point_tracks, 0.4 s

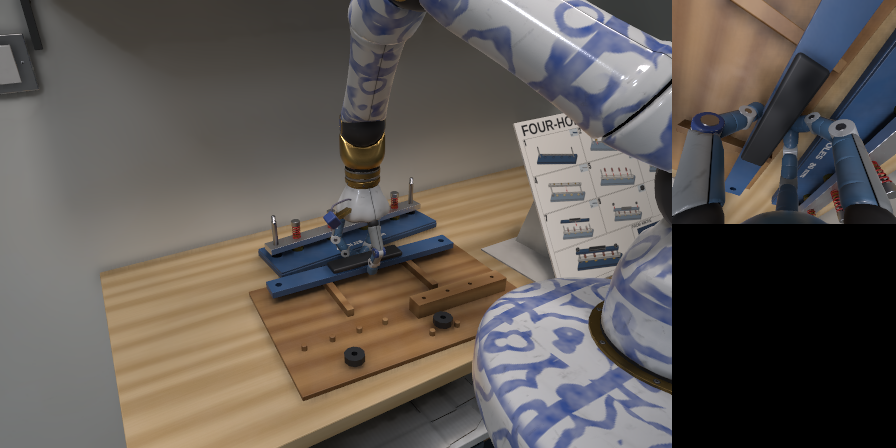R 50 63 890, 3 89 45, -40 -40 82, 25, tips 0 -33 147, 9 12 141, -4 12 142. Base. Camera 488, -4 -90 -44
0: (361.7, 197.3, 0.836)
1: (367.9, 263.1, 0.871)
2: (356.9, 251.9, 0.908)
3: (0.000, -0.033, 0.147)
4: (0.009, 0.012, 0.141)
5: (-0.004, 0.012, 0.142)
base: (0.000, 0.000, 0.000)

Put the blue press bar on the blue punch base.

0: (360.8, 182.8, 0.830)
1: (365.3, 247.7, 0.871)
2: (357.7, 240.5, 0.896)
3: (0.000, -0.007, 0.136)
4: (-0.002, -0.001, 0.133)
5: (0.009, -0.006, 0.129)
